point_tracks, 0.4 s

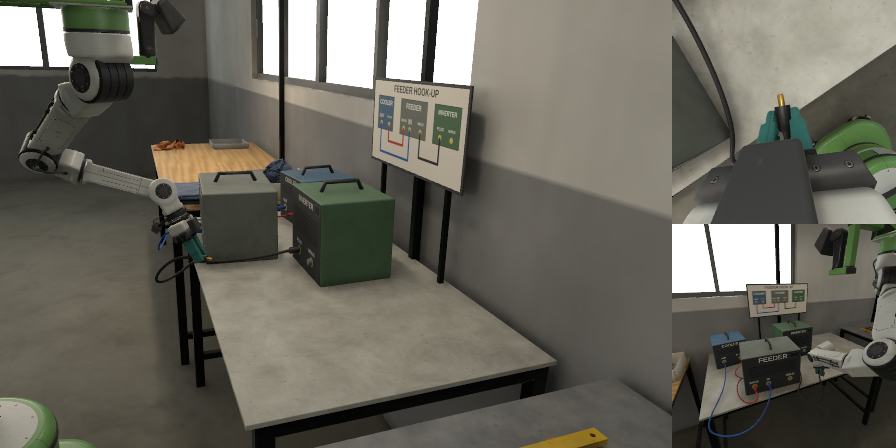R -413 98 1608, 43 87 23, -8 29 -95, 20. Base. Camera 655, 3 -96 -29
0: (179.1, 220.8, 1.580)
1: (200.9, 253.1, 1.627)
2: (196.6, 257.8, 1.589)
base: (0.000, 0.000, 0.000)

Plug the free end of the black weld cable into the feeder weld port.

0: (164.2, 215.2, 1.639)
1: (184.8, 246.8, 1.683)
2: (183.5, 249.0, 1.664)
